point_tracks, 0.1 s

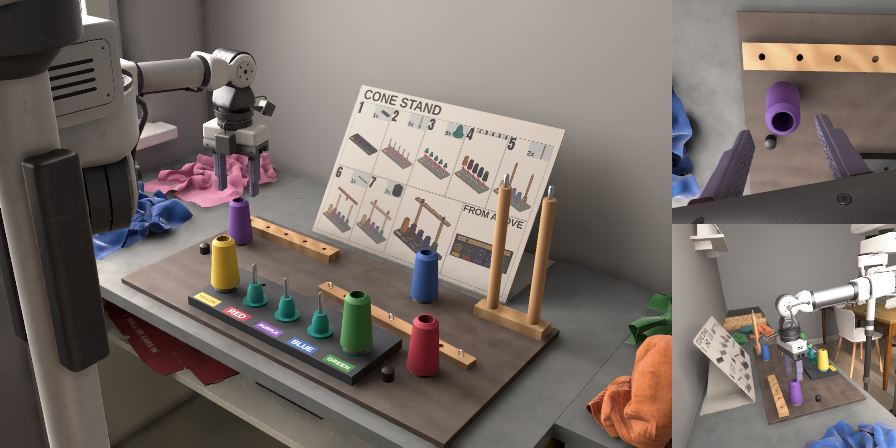R -183 -70 1445, -1 90 43, 91 19 -38, 58. Base. Camera 687, 1 -90 -43
0: (234.1, 123.8, 1.394)
1: (219.3, 181.9, 1.460)
2: (255.1, 188.9, 1.431)
base: (0.000, 0.000, 0.000)

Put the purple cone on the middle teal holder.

0: (234.1, 123.9, 1.396)
1: (219.2, 181.7, 1.462)
2: (255.0, 188.9, 1.433)
